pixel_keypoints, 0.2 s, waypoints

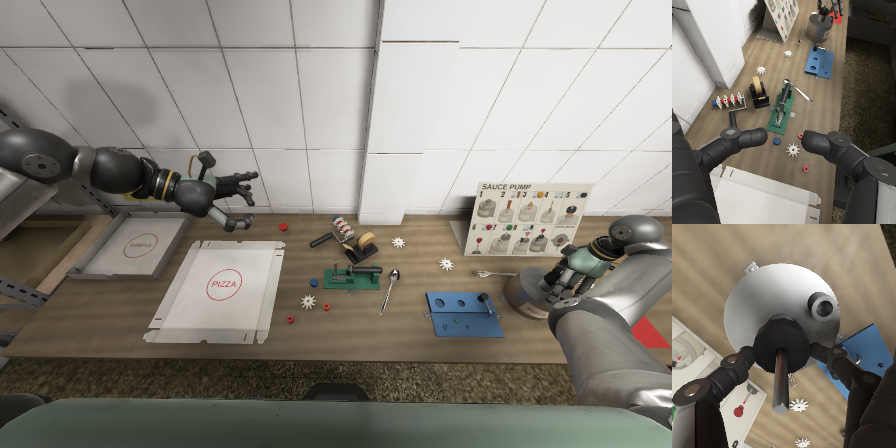R 683 168 691, -1 65 76, -56 63 -54, 49, tips 0 -36 145, 23 101 130, 0 31 147, -23 101 130. L -186 -30 506, 79 25 55, 21 74 -64, 29, tips 0 25 129, 23 -101 130, 0 -22 131, -23 -103 129. Base. Camera 1652, 0 -65 -76

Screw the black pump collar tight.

R752549501719570493718589508t500528491i500495504m500461483r500495504 L357453500417492496418466504t500501500i500499499m500500500r500502501 B500500500
